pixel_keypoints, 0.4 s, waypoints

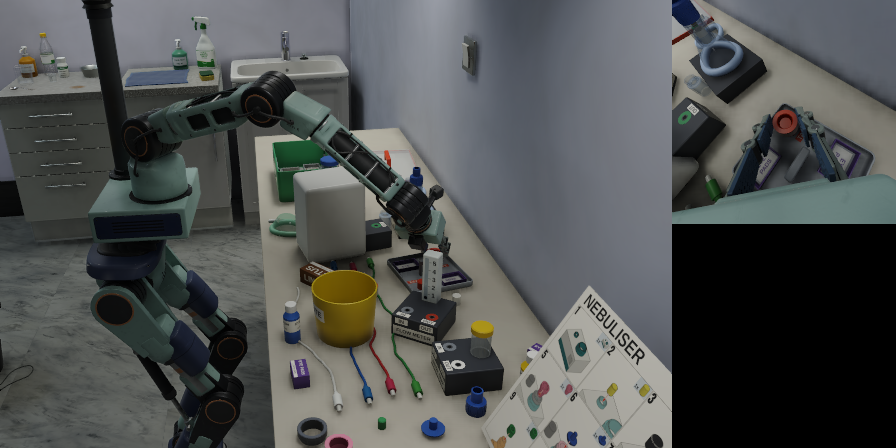R 237 57 1598, 33 36 87, 91 15 -40, 41. Base. Camera 793, -2 -90 -43

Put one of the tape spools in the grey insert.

R585498495581521496610528493 B500501500
